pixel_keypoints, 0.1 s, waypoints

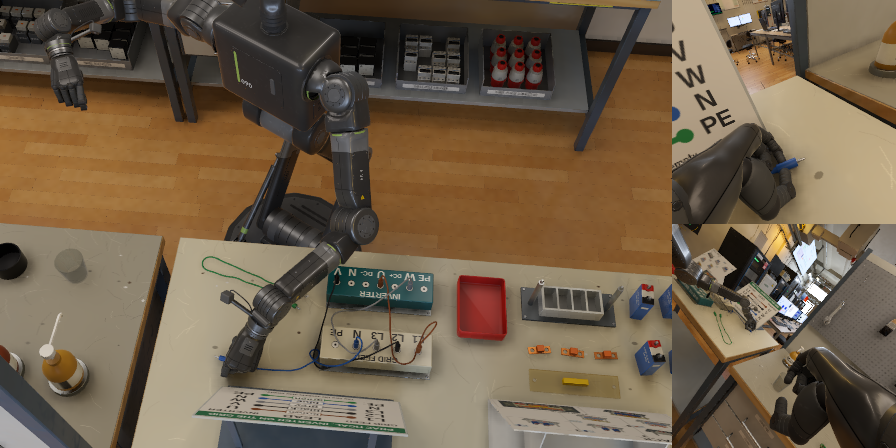R -651 -300 1905, 14 82 56, 31 50 -81, 10, tips 18 29 106, 17 65 108, 6 43 74, -10 40 66, -22 39 60. L -269 340 1812, -41 39 82, 26 -82 51, 0, tips 18 -35 105, 19 -56 107, 7 -44 65, -9 -41 58, -21 -39 53. Base. Camera 1716, 1 -53 -85

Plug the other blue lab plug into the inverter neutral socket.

R234262500250322501250331498t500500500i500500500m500500500r500500499l500500500 L405682492392692493389708491t502486493i503514492m500499498r500500500l500499499 B500500500
